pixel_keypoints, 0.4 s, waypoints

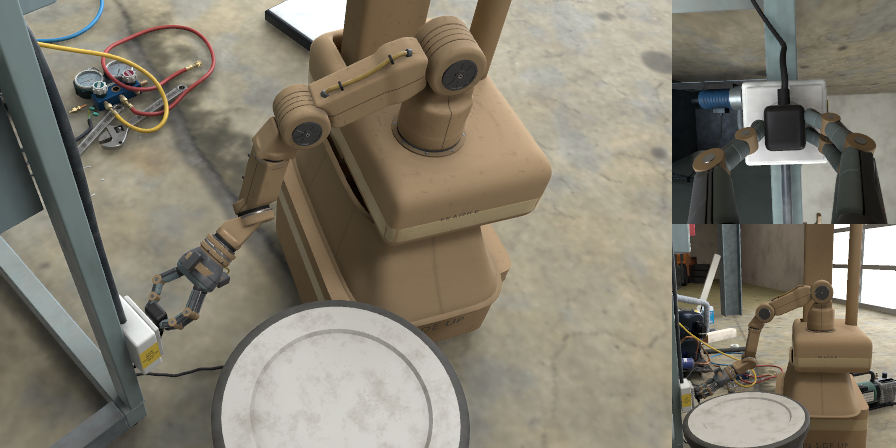R -289 147 1123, -67 74 -9, 71 59 -38, 30, tips 0 -22 121, 10 23 123, -10 23 123. Camera 1266, 9 -62 -78

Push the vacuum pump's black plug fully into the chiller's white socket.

R368557494312628492325649497t500523491i500480494m500480492
